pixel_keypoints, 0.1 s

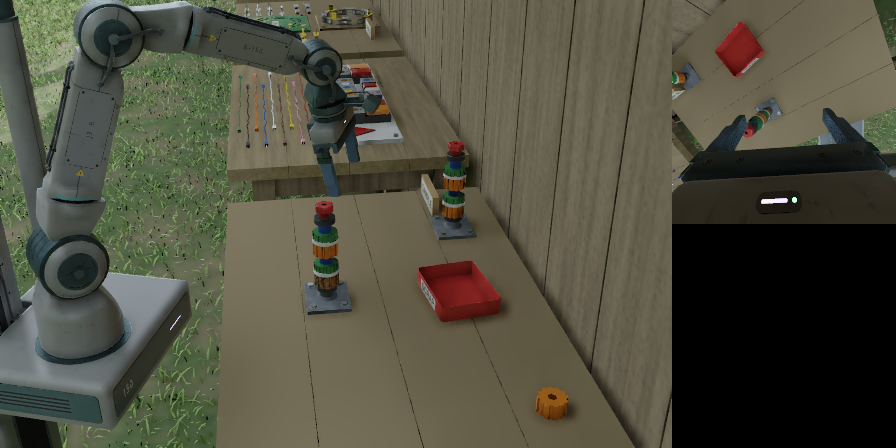R 15 -96 1519, 21 82 54, -32 58 -75, 110. Base. Camera 1006, -3 -89 -46

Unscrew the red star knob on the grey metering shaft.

R496345557514404552490451555 B500500500
